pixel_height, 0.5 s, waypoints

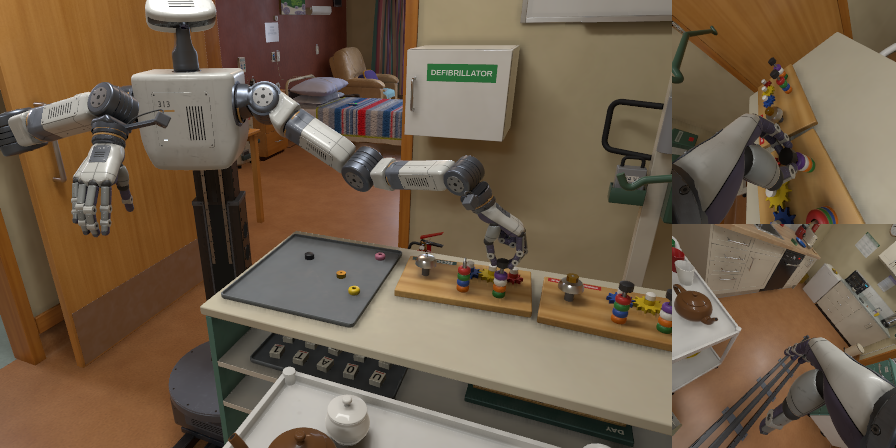R -429 341 868, 0 100 0, -4 0 -100, 96, tips 15 -12 123, 21 106 124, 4 106 125, -13 107 122, -28 104 102. L 377 524 1009, 0 100 0, -96 0 27, 20, tips 17 -29 124, 24 -65 126, 6 -64 125, -10 -40 59, -21 -39 53. Base. Camera 640, -1 39 92, 100 2 0

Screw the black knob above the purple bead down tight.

R115216298 L502260114500604500485t498489497i499508498m500506498r500497498l500498498
